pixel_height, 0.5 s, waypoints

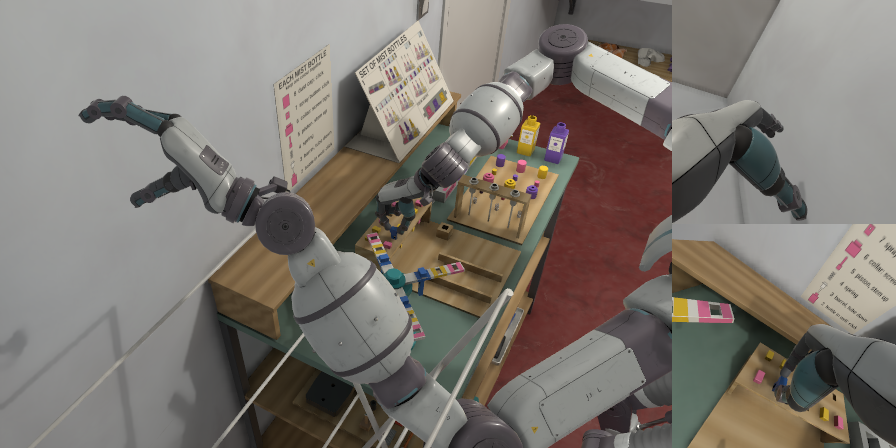R 119 1029 1172, 1 100 0, -86 1 51, 4, tips 21 41 152, 24 78 154, 9 54 81. L -319 457 686, -97 18 16, 17 98 -10, 119, tips 21 14 152, 30 -130 154, 6 -130 154. Camera 1158, -2 65 76, 100 4 0

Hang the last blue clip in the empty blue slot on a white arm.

R393198238500509500496t501508498i501492498m500502498 L121156702i500500500m500500500
